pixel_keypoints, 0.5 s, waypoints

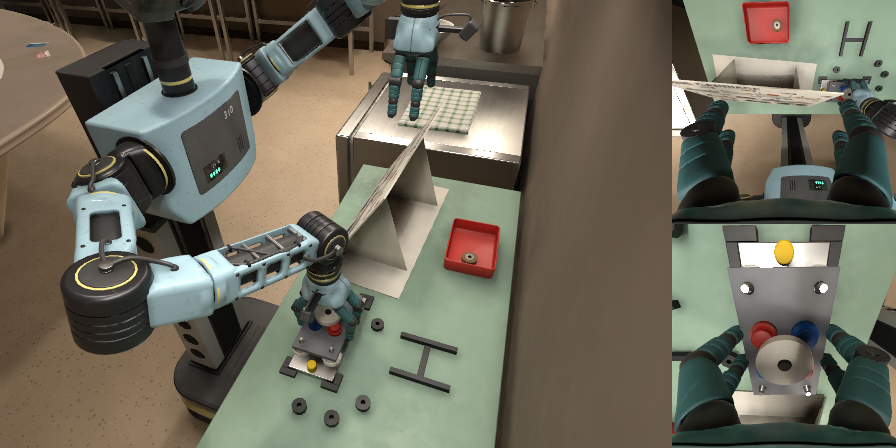R -14 185 816, 5 74 67, -93 -21 30, 81, tips 18 -48 131, 19 49 132, -19 49 132, -19 -48 132. L 135 -228 738, 5 74 67, -37 63 -68, 112, tips 19 66 131, 19 -66 131, -19 -66 131, -19 66 131. Base. Camera 729, -5 -74 -67

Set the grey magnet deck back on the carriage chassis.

R488583504513651507471634501t500524499i500461495m500462495r500536496 L581197500565330500584283500 B500500500
